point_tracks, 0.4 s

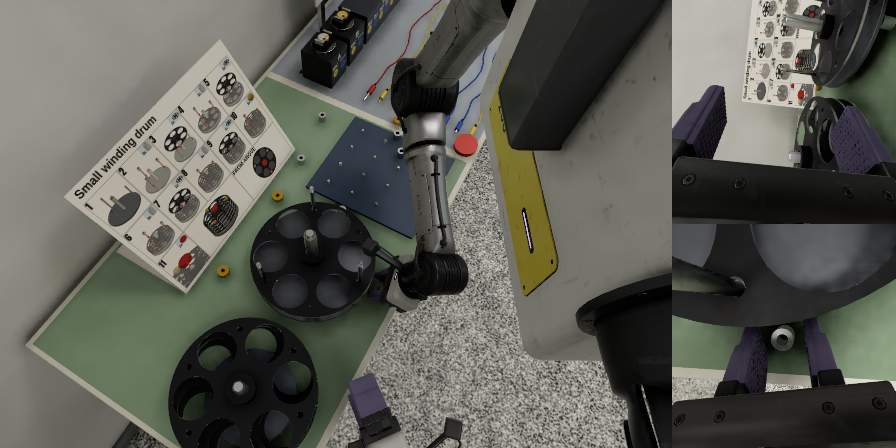R 92 130 900, -47 26 84, 33 -84 44, 34. L 39 252 668, -37 -80 48, 3 50 86, 94. Base. Camera 880, -1 -46 -89
0: (418.1, 278.0, 0.799)
1: (376.9, 299.5, 0.889)
2: (384.6, 275.5, 0.912)
10: (395.9, 477.6, 0.611)
11: (360.5, 397.8, 0.717)
12: (362.1, 384.3, 0.619)
base: (0.000, 0.000, 0.000)

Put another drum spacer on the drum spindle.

0: (418.2, 278.0, 0.799)
1: (379.5, 291.8, 0.896)
2: (382.3, 282.9, 0.905)
10: (396.0, 477.5, 0.611)
11: (360.5, 397.8, 0.717)
12: (362.1, 384.3, 0.619)
